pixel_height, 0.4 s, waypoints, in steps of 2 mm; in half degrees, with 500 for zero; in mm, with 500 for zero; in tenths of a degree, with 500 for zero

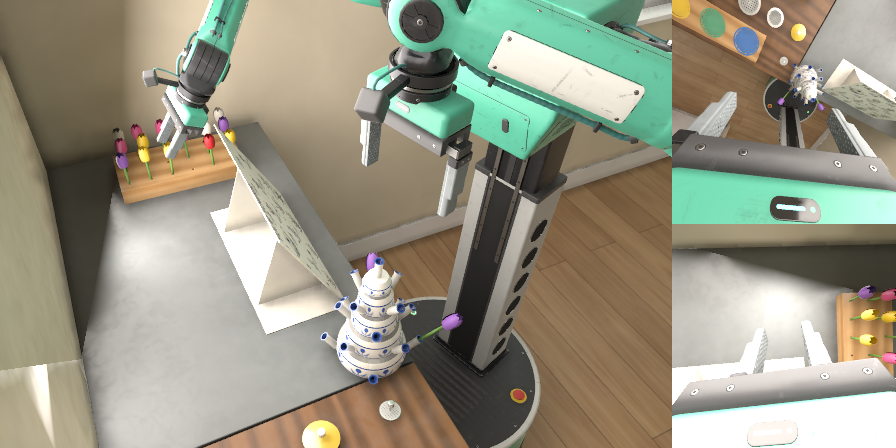R -342 765 1044, -49 86 -12, -49 -16 85, 41. L 92 442 547, -1 100 0, -68 -1 73, 110. Base. Camera 1862, 1 69 73, 100 -2 0

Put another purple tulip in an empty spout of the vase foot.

R144131525486529500500 B500500500
